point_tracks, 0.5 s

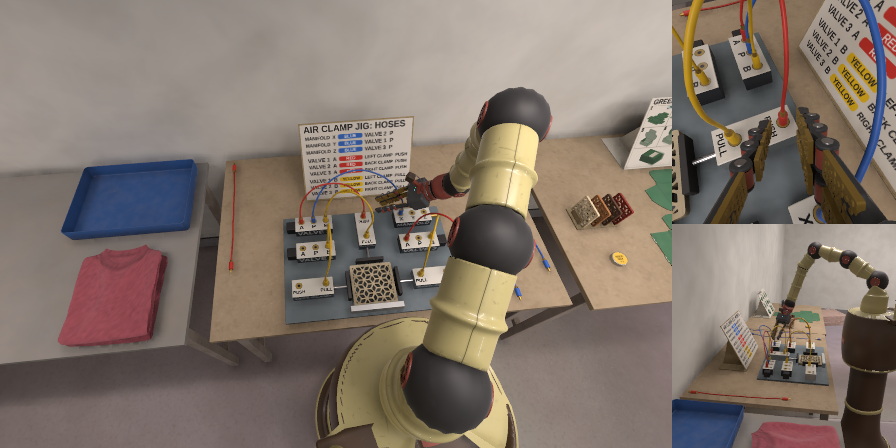R 164 -68 1152, -71 19 68, 24 -83 49, 28. Base. Camera 1109, 0 -51 -86
0: (410.5, 195.3, 1.071)
1: (380.0, 209.3, 1.140)
2: (382.4, 198.5, 1.164)
base: (0.000, 0.000, 0.000)

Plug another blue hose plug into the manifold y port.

0: (452.3, 182.2, 0.966)
1: (416.3, 198.4, 1.038)
2: (418.4, 186.9, 1.062)
